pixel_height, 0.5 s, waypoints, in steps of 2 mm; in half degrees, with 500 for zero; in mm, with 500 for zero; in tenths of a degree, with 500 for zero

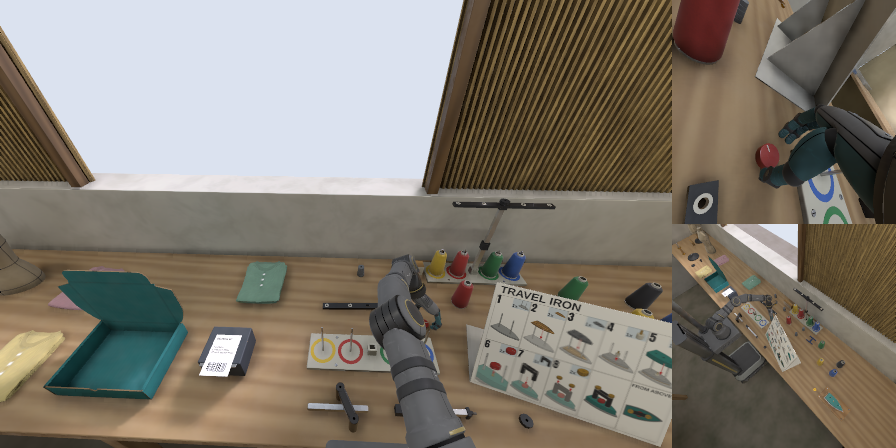R 300 762 495, 0 100 0, 74 0 -67, 46, tips 13 10 105, 17 68 105, 4 69 105. Base. Camera 1575, 0 59 81, 100 0 0

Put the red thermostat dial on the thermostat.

R423322397500500500501t500500500i500500500m500500500
